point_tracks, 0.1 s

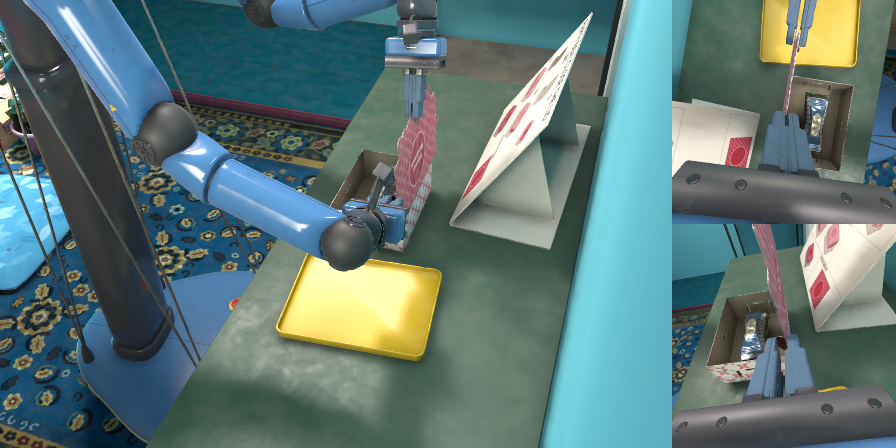R 95 -31 1246, 36 -26 90, 93 17 -32, 10. L 135 -196 1279, -1 96 28, -92 -11 37, 2. Base. Camera 956, -5 -75 -66
0: (369.0, 223.6, 1.138)
1: (383.0, 203.4, 1.251)
2: (400.1, 206.3, 1.241)
10: (415.5, 38.1, 1.246)
11: (406.9, 109.3, 1.284)
12: (419.2, 110.0, 1.275)
base: (0.000, 0.000, 0.000)

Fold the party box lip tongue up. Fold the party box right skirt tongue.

0: (370.0, 220.9, 1.143)
1: (383.8, 201.0, 1.255)
2: (400.9, 203.9, 1.245)
10: (415.5, 38.1, 1.246)
11: (406.1, 109.3, 1.284)
12: (420.0, 110.1, 1.275)
